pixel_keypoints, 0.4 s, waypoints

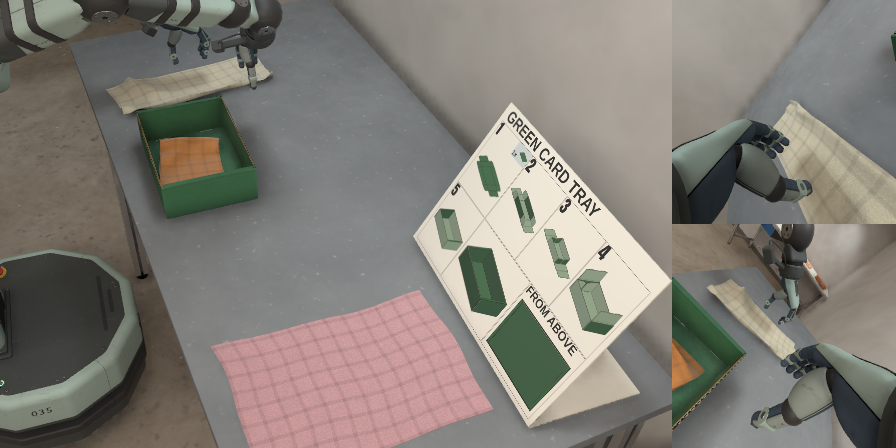R -173 -298 1535, -2 73 68, -31 -65 69, 66, tips 13 0 105, 17 78 106, 4 78 106, -10 79 102. L -324 -372 1727, -2 73 69, -89 30 -34, 51, tips 12 -7 105, 18 -71 105, 4 -71 105, -11 -71 102. Base. Camera 982, 2 -73 -68

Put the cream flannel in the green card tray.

R408191500417291500407257500t500500500i500499500m500500500r500499500 L348215522341291521368281520t500501500i500500500m500500500r500500500 B500500500
